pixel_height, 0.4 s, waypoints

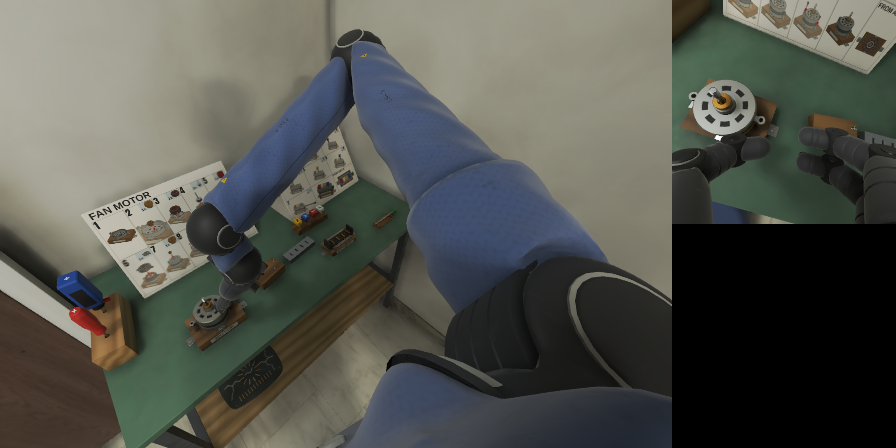R -266 635 416, -32 87 37, 52 -17 84, 28, tips 0 -26 159, 15 24 160, -15 25 160. Base. Camera 757, 0 69 73, 100 0 0

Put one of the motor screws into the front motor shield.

R260272096465544486501t500500499i500500500m500500500
